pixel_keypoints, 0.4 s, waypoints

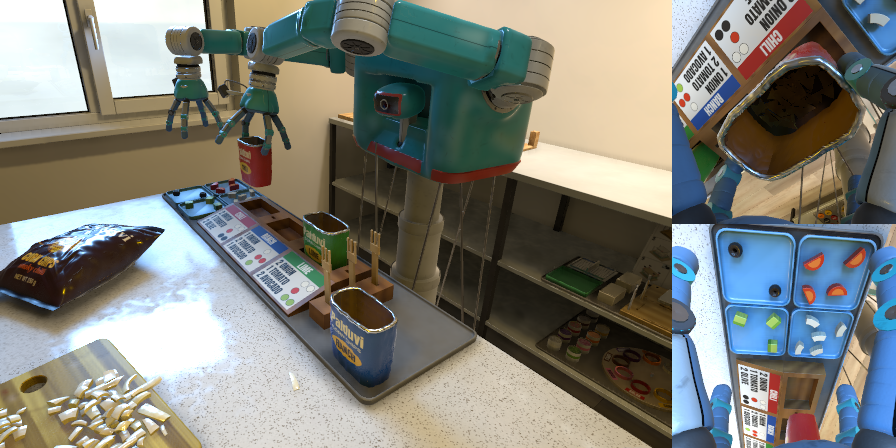R -374 -255 1135, -2 91 42, 100 5 -7, 126, tips 0 -73 123, 72 0 123, 0 72 123, -72 0 123. L -186 -180 978, -18 94 29, -58 -34 74, 86, tips 0 52 123, 86 0 116, 0 -47 123, -86 0 116. Base. Camera 449, 2 -91 -42

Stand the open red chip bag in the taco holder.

R354286500 L426336524411407517428421531t500496500i500500500m500505500r500500500 B500500500
